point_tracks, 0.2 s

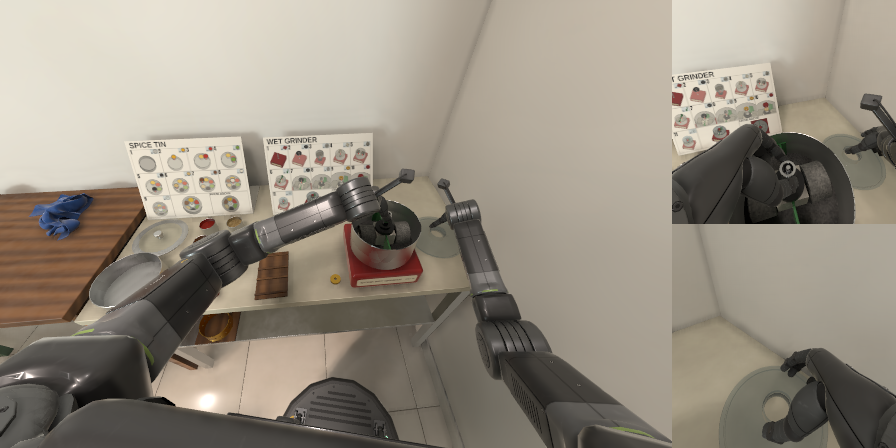R 379 -9 791, -19 30 94, 92 -29 28, 76, tips 15 1 125, 24 92 126, 6 92 126, -10 40 66, -22 39 60. L 141 -27 630, 53 52 67, 16 72 -68, 10, tips 17 -29 124, 15 -62 125, 7 -45 62, -10 -43 56, -22 -42 51. Base. Head 7 47. Camera 661, 0 -68 -73
0: (467.6, 208.2, 0.679)
1: (431.6, 224.5, 0.778)
2: (452.9, 216.7, 0.804)
3: (0.015, 0.001, 0.125)
4: (0.024, 0.092, 0.126)
5: (0.006, 0.092, 0.126)
6: (-0.010, 0.040, 0.066)
7: (-0.022, 0.039, 0.060)
10: (366.7, 186.7, 0.550)
11: (386.9, 217.2, 0.620)
12: (383.6, 209.9, 0.640)
13: (0.017, -0.029, 0.124)
14: (0.015, -0.062, 0.125)
15: (0.007, -0.045, 0.062)
16: (-0.010, -0.043, 0.056)
17: (-0.022, -0.042, 0.051)
base: (0.000, 0.000, 0.000)
head: (0.120, 0.819)

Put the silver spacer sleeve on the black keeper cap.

0: (467.7, 208.2, 0.679)
1: (431.7, 224.5, 0.778)
2: (452.9, 216.7, 0.804)
4: (0.024, 0.093, 0.125)
7: (-0.021, 0.039, 0.059)
10: (366.8, 186.6, 0.549)
11: (386.4, 216.0, 0.623)
12: (384.2, 211.1, 0.636)
13: (0.019, -0.047, 0.119)
14: (0.018, -0.046, 0.119)
17: (-0.021, -0.042, 0.051)
